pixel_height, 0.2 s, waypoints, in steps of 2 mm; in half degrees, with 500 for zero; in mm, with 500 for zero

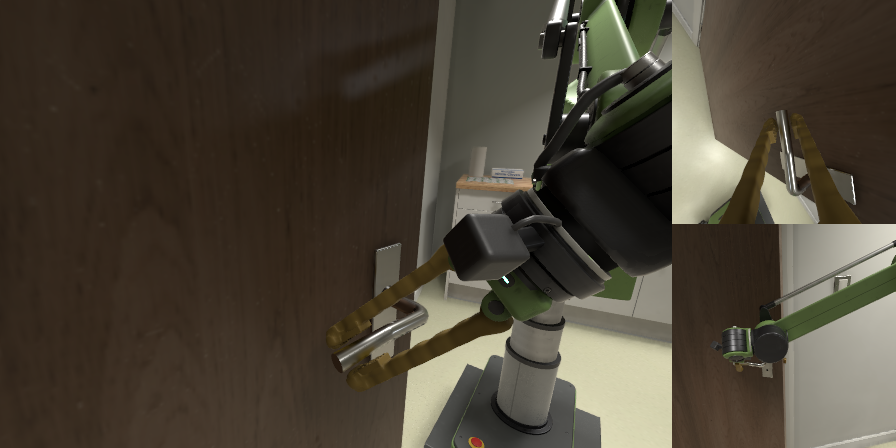R 20 181 242, -62 71 35, -50 -69 51, 21. Camera 1195, 0 26 97, 100 -1 0

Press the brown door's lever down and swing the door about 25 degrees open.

R355351507500499500509
